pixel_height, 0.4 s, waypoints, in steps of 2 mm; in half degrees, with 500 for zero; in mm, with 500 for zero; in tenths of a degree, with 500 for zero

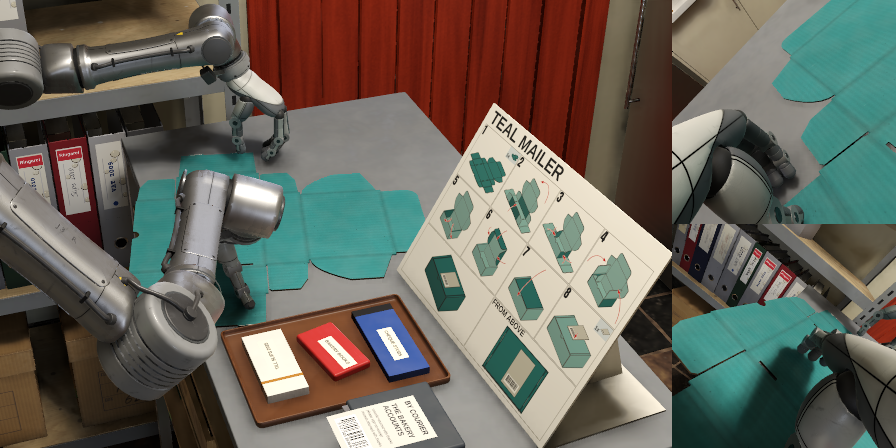R -177 1002 1365, -2 100 7, -39 -7 92, 104, tips 6 -40 114, 25 142 112, 6 143 112, -12 143 108. L -150 973 1712, -21 98 -2, -98 -21 -3, 27, tips 15 -29 134, 25 -73 135, 6 -73 135, -11 -74 131. Base. Camera 1864, 0 55 83, 100 0 0

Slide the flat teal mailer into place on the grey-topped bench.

R222276430501500501500t500501501i500500500m500500500r500499500 L239155439501497499501t500501500i500500500m500500500r500500500 B500500500
